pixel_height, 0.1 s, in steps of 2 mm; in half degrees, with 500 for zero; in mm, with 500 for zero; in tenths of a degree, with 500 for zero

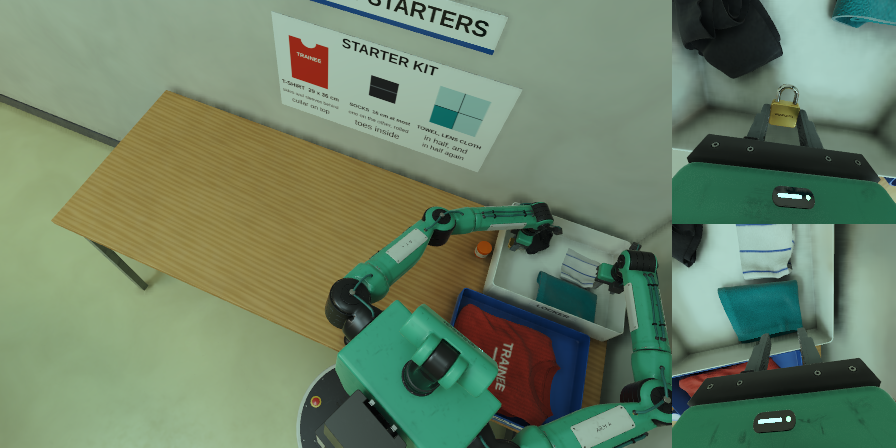R 894 1272 477, 15 99 2, 91 -13 -39, 40. L 705 1409 702, 1 100 2, -40 2 -92, 39. Base. Camera 2303, 2 88 48, 100 -3 0

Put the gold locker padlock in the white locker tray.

R604287516 L511243436501500500490 B500500500
